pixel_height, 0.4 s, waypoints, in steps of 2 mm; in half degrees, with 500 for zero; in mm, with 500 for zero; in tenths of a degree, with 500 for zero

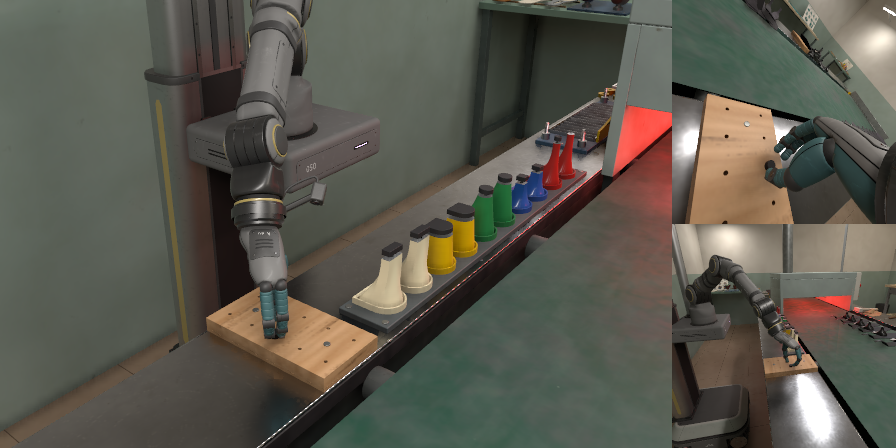R -75 474 703, 0 100 1, 11 1 -99, 21, tips 13 23 105, 20 57 106, 5 56 106. Base. Camera 1277, 0 44 90, 100 0 0

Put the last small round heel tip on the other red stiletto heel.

R274328396500499500485t500507500i500490500m500491500 B500500500
